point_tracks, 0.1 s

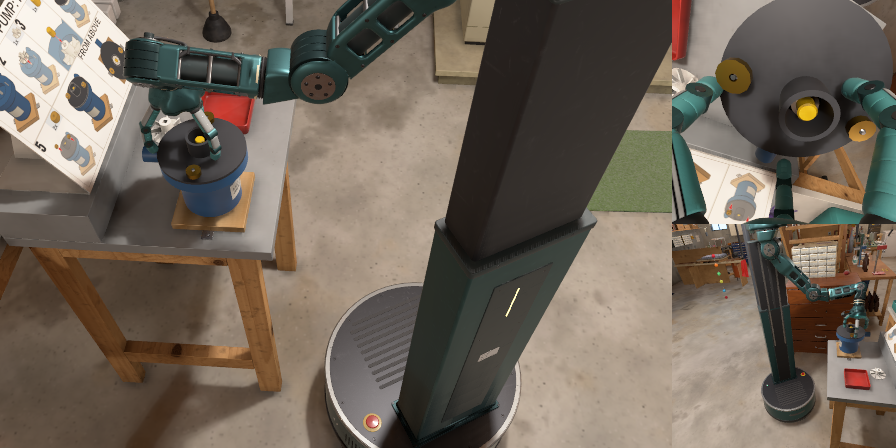R -279 -166 1194, 1 59 80, -14 80 -59, 121, tips 0 -71 152, 59 34 153, -59 34 153. Base. Camera 1050, 0 -59 -81
0: (174.4, 86.7, 1.097)
1: (197.9, 109.7, 1.235)
2: (176.9, 162.9, 1.152)
3: (0.000, -0.071, 0.152)
4: (0.059, 0.034, 0.153)
5: (-0.059, 0.034, 0.153)
base: (0.000, 0.000, 0.000)

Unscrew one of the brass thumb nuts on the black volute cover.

0: (180.3, 82.8, 1.102)
1: (202.5, 106.2, 1.240)
2: (182.3, 158.7, 1.157)
3: (0.000, -0.070, 0.153)
